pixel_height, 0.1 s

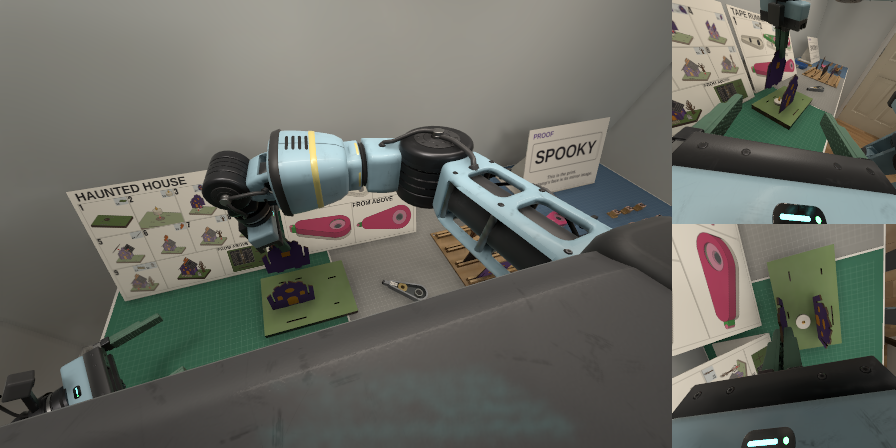R -117 445 316, 24 97 10, 28 3 -96, 3. L -302 463 110, 72 14 68, 69 1 -73, 109. Base. Camera 624, 0 76 65, 100 0 0

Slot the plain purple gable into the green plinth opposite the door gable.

R281251155499501499498 L164345161500500500500
